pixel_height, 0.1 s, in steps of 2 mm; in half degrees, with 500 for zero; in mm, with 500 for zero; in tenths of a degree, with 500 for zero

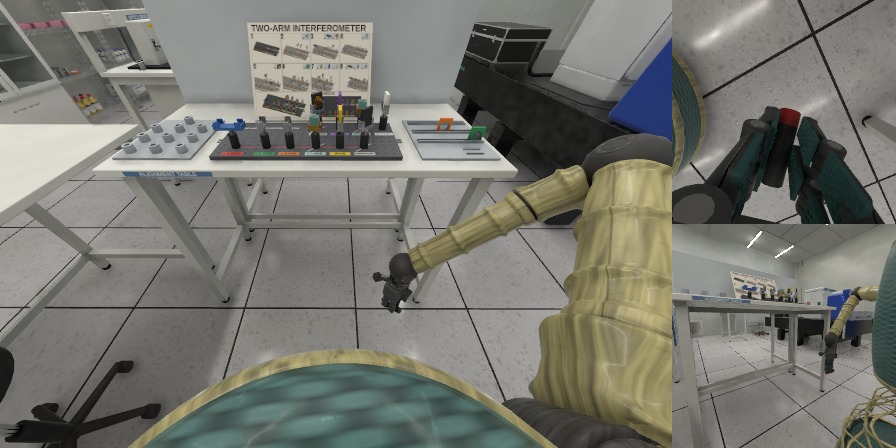R 202 795 379, 0 100 0, 71 0 70, 21. Base. Camera 1181, 0 71 71, 100 0 0

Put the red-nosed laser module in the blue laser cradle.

R391299203500500500479 B500500500
